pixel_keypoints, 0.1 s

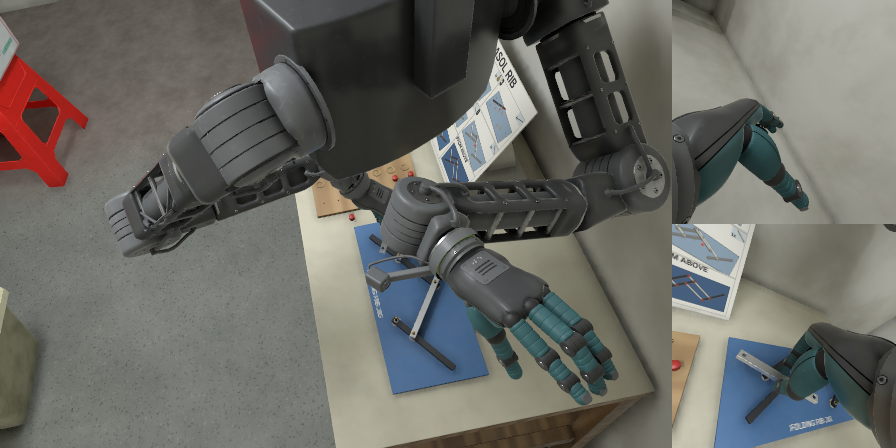R 117 -1 1155, 14 56 81, 94 20 -29, 1, tips 15 36 124, 16 60 125, 6 44 71, -10 40 63. L 207 152 531, 53 85 1, -21 12 97, 96, tips 15 12 123, 21 -106 124, 4 -106 125, -13 -107 122. Base. Camera 1048, -11 -56 -82

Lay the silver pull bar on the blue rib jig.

R556479472555527473562530474t500503499i500497499m500500500r500500500 L643574500
